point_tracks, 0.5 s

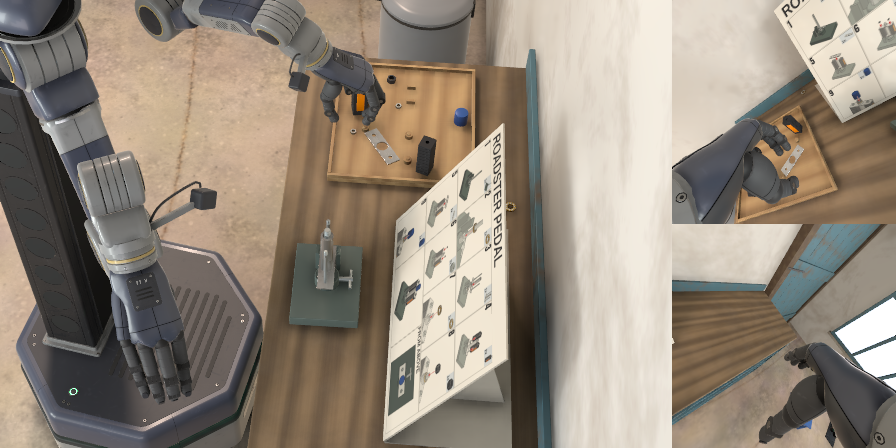R -210 159 1408, -1 61 79, 35 74 -57, 96, tips 15 -12 123, 21 106 124, 4 106 125, -13 107 122, -28 104 102. L 25 -184 1896, 0 61 79, -100 4 -3, 38, tips 15 -20 124, 24 -73 125, 7 -73 125, -10 -40 66, -21 -40 59. Base. Camera 1524, 1 -61 -79
0: (156.9, 296.4, 1.313)
1: (155.5, 313.4, 1.441)
2: (180.3, 387.9, 1.375)
3: (0.015, -0.012, 0.123)
4: (0.021, 0.106, 0.124)
5: (0.004, 0.106, 0.125)
6: (-0.013, 0.107, 0.122)
7: (-0.028, 0.104, 0.102)
10: (350.6, 63.0, 1.802)
11: (332.7, 115.1, 1.896)
12: (367.0, 113.8, 1.897)
13: (0.015, -0.020, 0.124)
14: (0.024, -0.073, 0.125)
15: (0.007, -0.073, 0.125)
16: (-0.010, -0.040, 0.066)
17: (-0.021, -0.040, 0.059)
base: (0.000, 0.000, 0.000)

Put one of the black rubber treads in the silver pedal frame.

0: (157.0, 296.4, 1.313)
1: (155.6, 313.4, 1.441)
2: (180.3, 388.0, 1.375)
10: (360.4, 22.4, 1.892)
11: (342.2, 74.6, 1.984)
12: (375.1, 72.3, 1.988)
14: (0.024, -0.074, 0.125)
17: (-0.022, -0.040, 0.058)
